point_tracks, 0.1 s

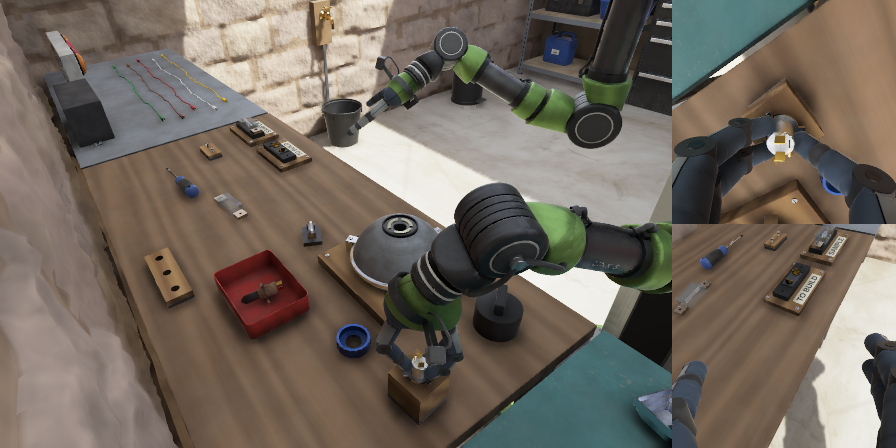R 68 -257 1056, -66 38 65, 39 -57 72, 126, tips 0 -75 146, 12 74 147, -12 74 147. L 109 186 589, 6 80 60, -100 1 9, 12, tips 0 15 145, 12 -15 146, -12 -14 146. Camera 589, -7 -80 -59
0: (401.2, 87.2, 0.978)
1: (352.5, 128.8, 1.003)
2: (373.2, 104.6, 1.109)
3: (0.000, -0.075, 0.146)
4: (0.012, 0.074, 0.147)
5: (-0.012, 0.074, 0.147)
10: (421.9, 299.4, 0.517)
11: (404.6, 361.5, 0.591)
12: (428.9, 361.9, 0.588)
13: (0.000, 0.015, 0.145)
14: (0.012, -0.015, 0.146)
15: (-0.012, -0.014, 0.146)

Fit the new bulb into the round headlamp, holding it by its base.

0: (401.3, 87.1, 0.978)
1: (352.6, 128.7, 1.003)
2: (373.3, 104.6, 1.109)
10: (422.0, 299.3, 0.518)
11: (409.2, 361.5, 0.590)
12: (424.3, 361.8, 0.588)
13: (0.000, 0.008, 0.143)
14: (0.012, -0.008, 0.144)
15: (-0.012, -0.008, 0.144)
